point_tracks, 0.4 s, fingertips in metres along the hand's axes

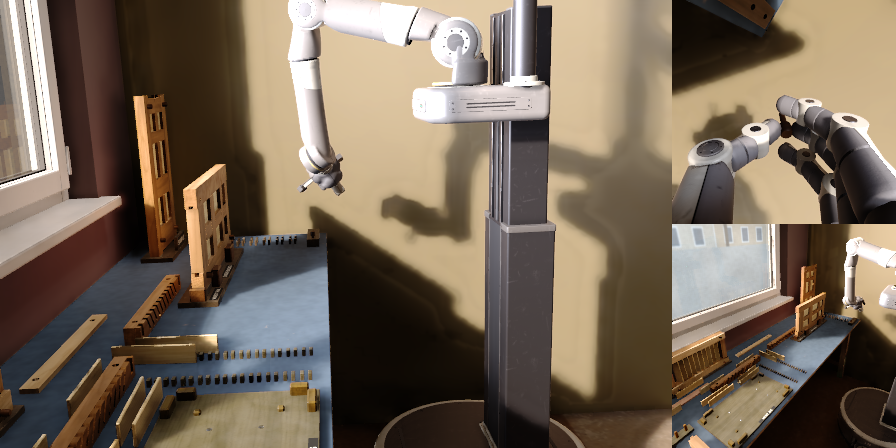R -17 -139 2148, 13 20 97, -60 -77 23, 10, tips 0 -15 175, 30 1 176, 0 18 178, -30 4 176. Base. Camera 529, -4 -98 -21
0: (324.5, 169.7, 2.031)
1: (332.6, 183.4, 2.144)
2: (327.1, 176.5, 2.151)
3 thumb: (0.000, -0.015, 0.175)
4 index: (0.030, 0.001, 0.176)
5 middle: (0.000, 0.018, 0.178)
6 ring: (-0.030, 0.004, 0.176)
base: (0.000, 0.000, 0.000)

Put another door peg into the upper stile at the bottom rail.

0: (316.5, 170.2, 1.983)
1: (315.0, 179.2, 2.102)
2: (311.8, 173.7, 2.102)
3 thumb: (0.000, -0.008, 0.172)
5 middle: (0.000, 0.008, 0.175)
6 ring: (-0.030, 0.005, 0.175)
